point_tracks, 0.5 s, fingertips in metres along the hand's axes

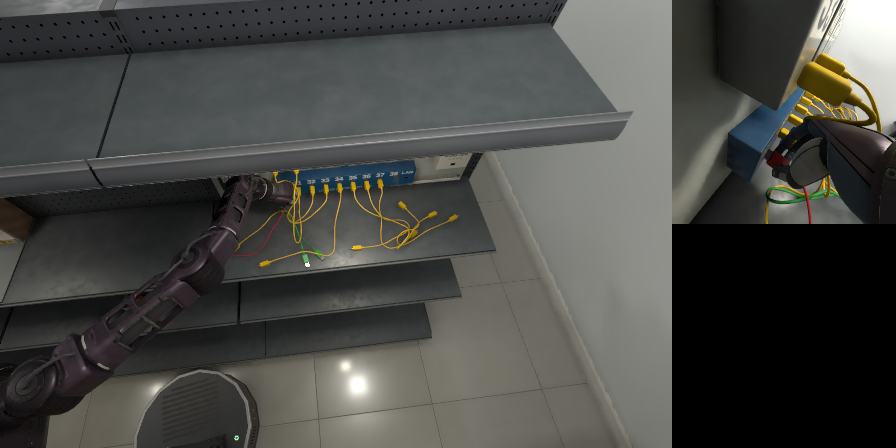R -163 -94 1053, -6 19 98, 99 -15 9, 12, tips 9 29 104, 18 53 105, 1 53 106, -11 47 102, -23 47 91. Base. Camera 2001, -1 -50 -87
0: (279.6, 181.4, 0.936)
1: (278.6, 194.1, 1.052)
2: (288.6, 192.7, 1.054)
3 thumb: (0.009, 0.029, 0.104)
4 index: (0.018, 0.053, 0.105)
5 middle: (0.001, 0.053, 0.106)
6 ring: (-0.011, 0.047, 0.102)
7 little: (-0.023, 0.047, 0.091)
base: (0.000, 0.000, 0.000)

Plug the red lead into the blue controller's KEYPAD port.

0: (279.3, 179.3, 0.936)
1: (279.9, 192.1, 1.052)
2: (286.2, 191.2, 1.054)
3 thumb: (0.017, 0.066, 0.083)
4 index: (0.016, 0.030, 0.096)
5 middle: (0.003, 0.039, 0.100)
6 ring: (-0.010, 0.042, 0.100)
7 little: (-0.023, 0.046, 0.091)
